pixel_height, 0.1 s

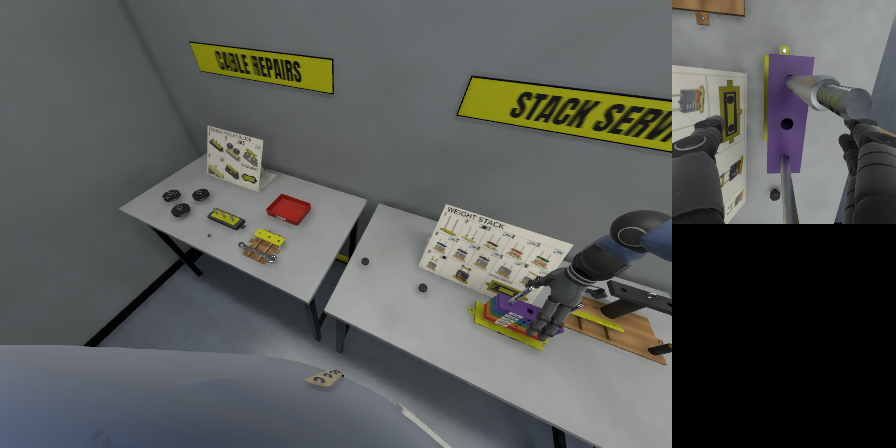R 638 727 277, -3 100 -7, -44 -8 -90, 152, tips 0 -90 177, 15 90 178, -15 89 179. Base. Camera 890, 0 75 66, 100 1 0

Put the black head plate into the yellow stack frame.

R535305172500500500490t500509500i500491500m500491500 B500500500
